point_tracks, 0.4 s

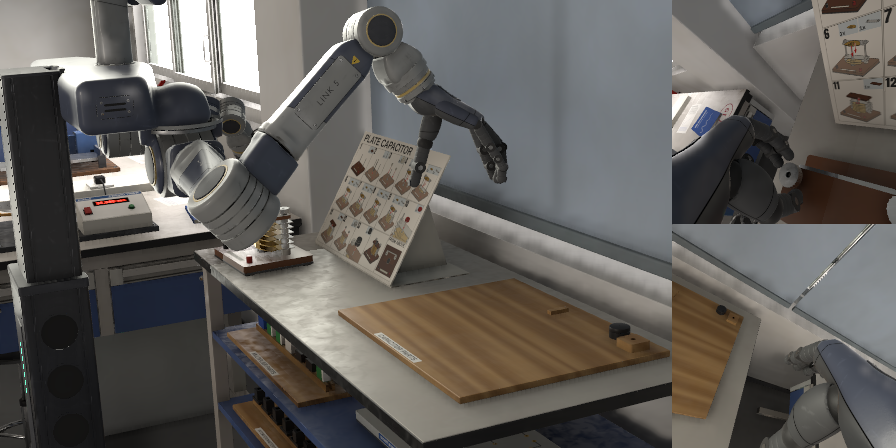R 169 -68 1456, 5 97 24, 99 -8 13, 96, tips 15 -12 123, 21 106 124, 4 106 125, -13 107 122, -28 104 102. L -170 -64 2427, 5 97 23, -35 23 -91, 33, tips 15 -23 124, 24 -70 125, 6 -71 126, -10 -40 66, -22 -39 60. Base. Camera 651, -5 -97 -24
0: (452.3, 90.3, 1.428)
1: (414.2, 178.0, 1.449)
2: (493.6, 171.8, 1.464)
3: (0.015, -0.012, 0.123)
4: (0.021, 0.106, 0.124)
5: (0.004, 0.106, 0.125)
6: (-0.013, 0.107, 0.122)
7: (-0.028, 0.104, 0.102)
10: (259.8, 145.8, 2.399)
11: (258.4, 198.3, 2.403)
12: (267.6, 193.6, 2.451)
13: (0.015, -0.023, 0.124)
14: (0.024, -0.070, 0.125)
15: (0.006, -0.071, 0.126)
16: (-0.010, -0.040, 0.066)
17: (-0.022, -0.039, 0.060)
base: (0.000, 0.000, 0.000)

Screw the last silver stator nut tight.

0: (453.1, 90.7, 1.428)
1: (414.8, 178.3, 1.449)
2: (494.3, 172.3, 1.464)
10: (260.4, 146.2, 2.399)
11: (267.7, 198.2, 2.404)
12: (259.5, 194.4, 2.450)
15: (0.006, -0.070, 0.125)
16: (-0.010, -0.041, 0.066)
17: (-0.021, -0.039, 0.059)
